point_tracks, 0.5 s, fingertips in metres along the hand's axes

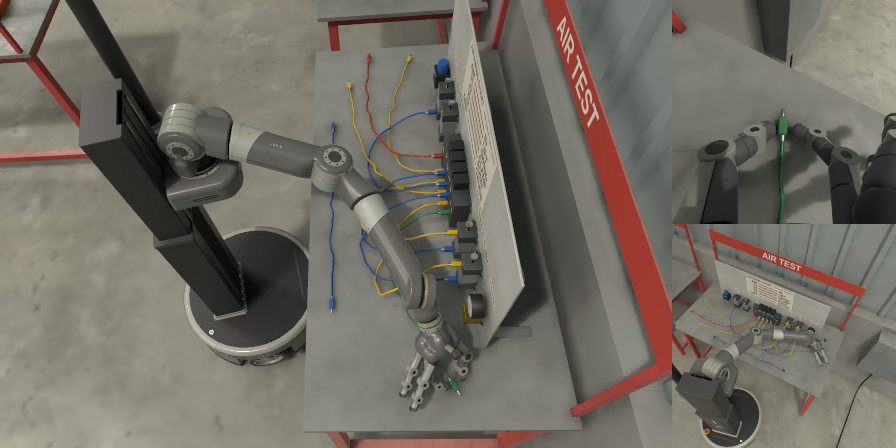R 299 401 1288, 37 86 35, -88 44 -17, 21, tips 0 -23 176, 30 125 156, 0 21 178, -30 125 157. Base. Camera 1368, -8 -49 -87
0: (436.8, 341.8, 1.246)
1: (457.0, 373.9, 1.292)
2: (443.7, 381.8, 1.285)
3 thumb: (0.000, -0.023, 0.176)
4 index: (0.030, 0.125, 0.156)
5 middle: (0.000, 0.021, 0.178)
6 ring: (-0.030, 0.125, 0.157)
base: (0.000, 0.000, 0.000)

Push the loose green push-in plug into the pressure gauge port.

0: (436.6, 344.3, 1.256)
1: (457.1, 376.0, 1.301)
2: (444.0, 384.0, 1.294)
4 index: (0.030, 0.125, 0.157)
